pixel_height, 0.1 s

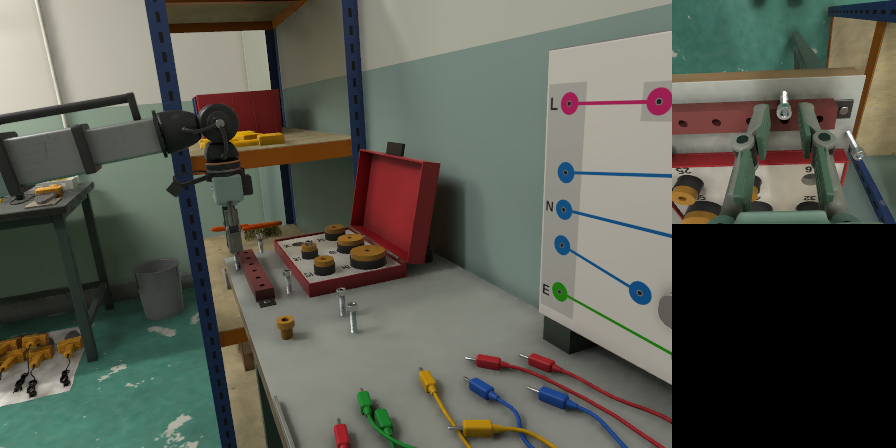R -219 252 854, 0 100 0, -33 0 95, 26. Camera 310, -2 26 97, 100 8 0

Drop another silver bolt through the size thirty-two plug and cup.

R234245050
